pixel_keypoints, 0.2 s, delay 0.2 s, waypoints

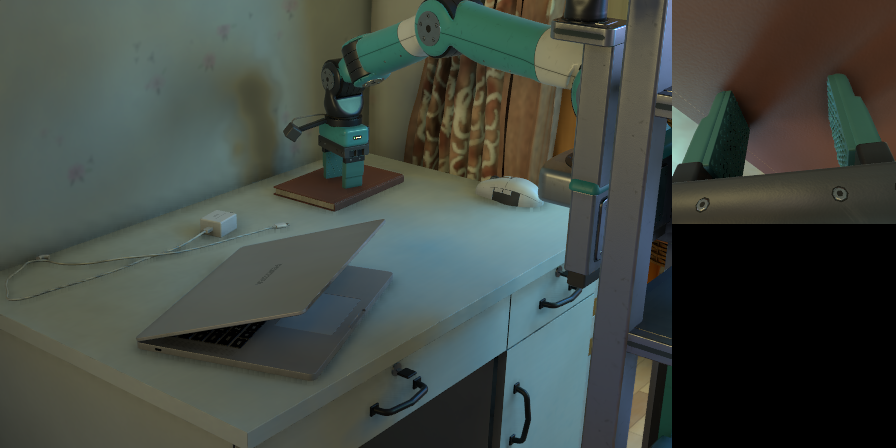R 13 -90 2088, -1 93 36, -52 -31 80, 56. Camera 690, 1 -93 -36

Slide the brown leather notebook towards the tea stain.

R507339501517441500494422502
